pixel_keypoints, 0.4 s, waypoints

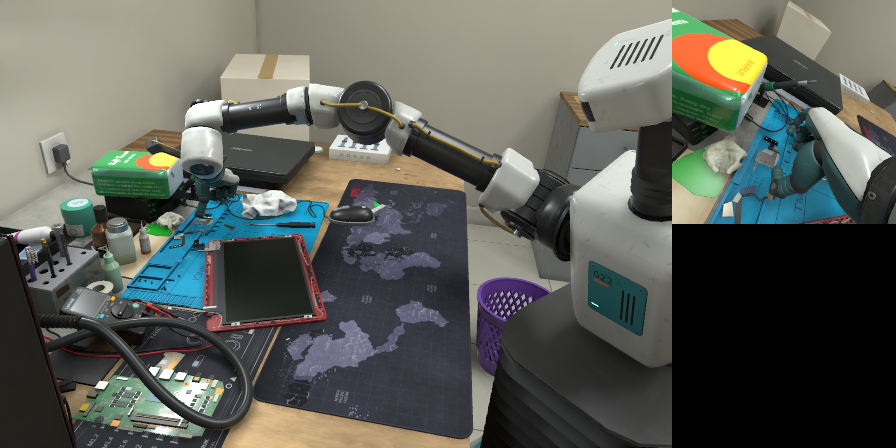R -281 -35 1146, -22 79 57, 18 -54 82, 36, tips 15 12 111, 16 81 112, 6 44 73, -10 41 65, -22 39 58. Camera 560, 3 -88 -47

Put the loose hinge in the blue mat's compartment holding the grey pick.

R395403463376474481387446479t500500499i500500500m500500501r500499501l500500501
